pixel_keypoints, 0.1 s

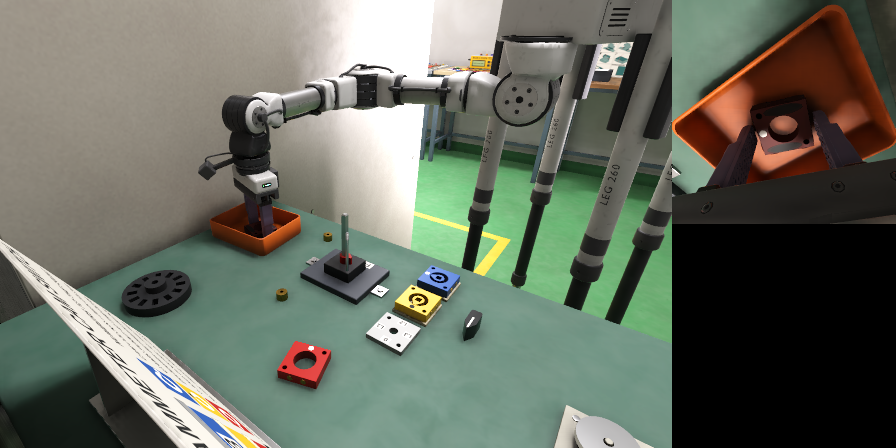R -157 1 780, 2 88 48, -57 -38 73, 59. Base. Camera 390, -1 -88 -47

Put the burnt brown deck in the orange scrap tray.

R417413495433508491415484499
